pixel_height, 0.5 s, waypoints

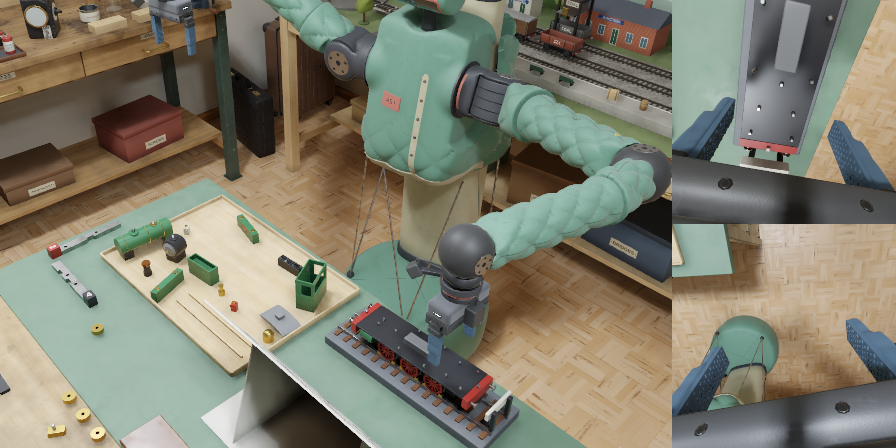R -405 717 1725, 0 100 0, -79 0 61, 110. L 210 910 872, 0 100 0, 72 0 69, 88. Base. Camera 1047, 0 60 80, 100 -1 0

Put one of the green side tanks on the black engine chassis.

R174043330 L371278148501509500446 B500500500
